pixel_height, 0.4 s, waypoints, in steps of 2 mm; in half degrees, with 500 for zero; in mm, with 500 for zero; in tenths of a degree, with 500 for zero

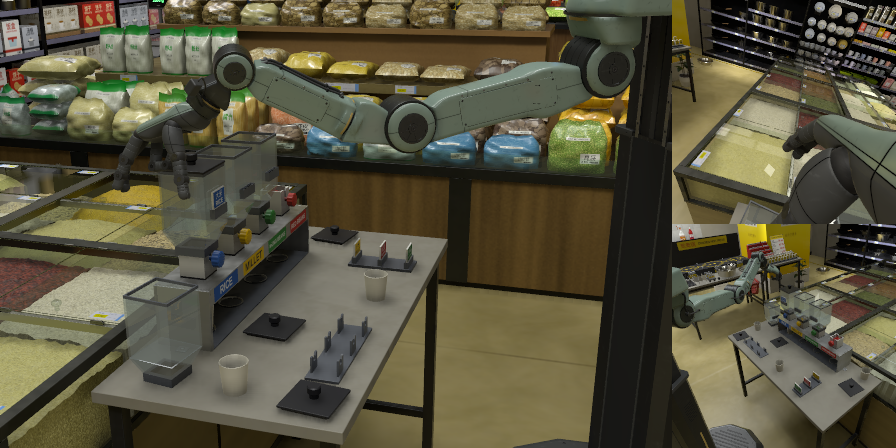R -336 406 1436, -15 94 -31, -90 0 43, 115, tips 20 -13 147, 31 125 149, 9 126 150, -13 49 79. Base. Camera 1512, 0 32 95, 100 1 0

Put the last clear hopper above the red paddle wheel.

R156239502t500500500m500500500r500500500 B500500500
